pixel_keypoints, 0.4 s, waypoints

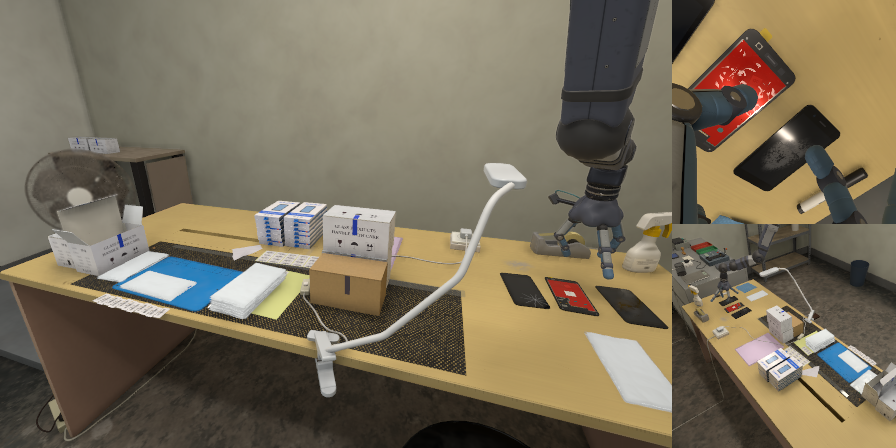R 616 69 787, 11 89 45, 96 2 -26, 56, tips 0 -37 147, 114 0 130, 0 36 146, -114 0 130. Base. Camera 445, 0 -93 -36

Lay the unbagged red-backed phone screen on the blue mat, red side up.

R748519496711580490759591475t500488500i501500499m500513500r499500499 B500500500
